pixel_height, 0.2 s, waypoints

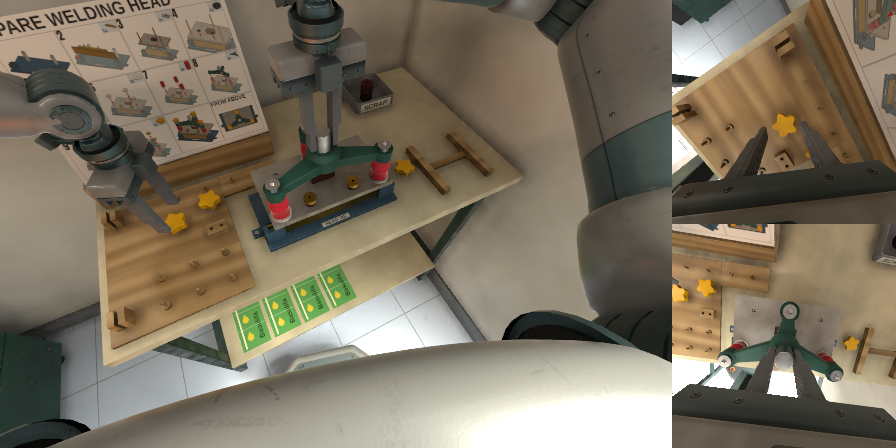R -25 355 402, 0 100 0, 90 0 44, 31. L -358 491 329, 0 100 0, -6 0 100, 61. Base. Camera 549, 0 85 53, 100 0 0

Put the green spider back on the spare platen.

R321138196500500500469 L167214050 B500500500
